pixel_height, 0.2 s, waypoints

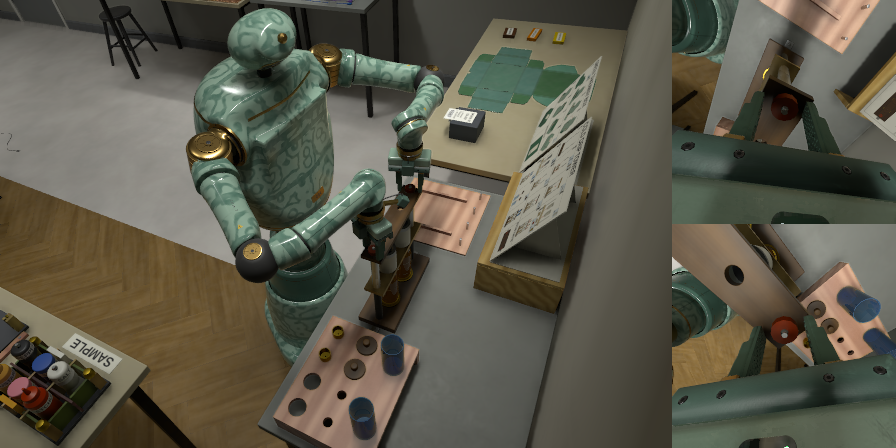R -7 905 780, 0 100 0, 55 0 -83, 46. L 109 905 1002, 0 100 1, 97 0 -23, 46. Base. Camera 1234, -8 72 69, 99 11 0

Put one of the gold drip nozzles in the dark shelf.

R372245341500500500500 L409182341500500500500 B500500500
